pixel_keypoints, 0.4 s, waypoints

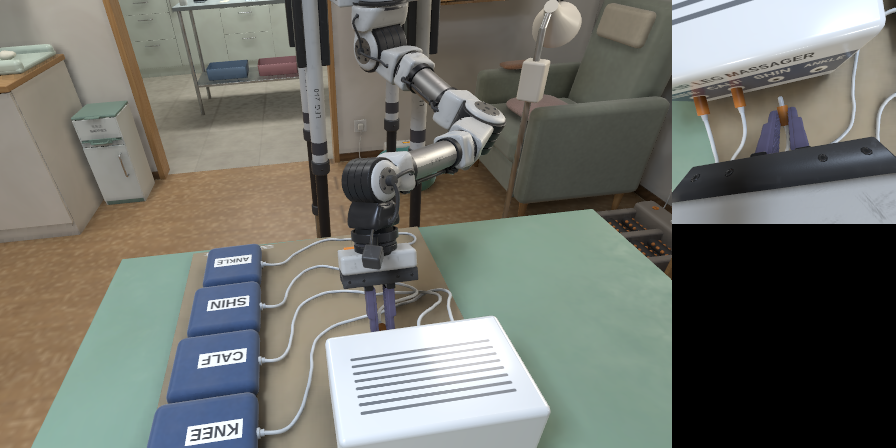R 71 156 661, 10 98 18, -99 11 -8, 13. Base. Camera 574, -6 -82 -57

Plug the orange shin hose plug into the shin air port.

R541545480553659480540661481 B500500500
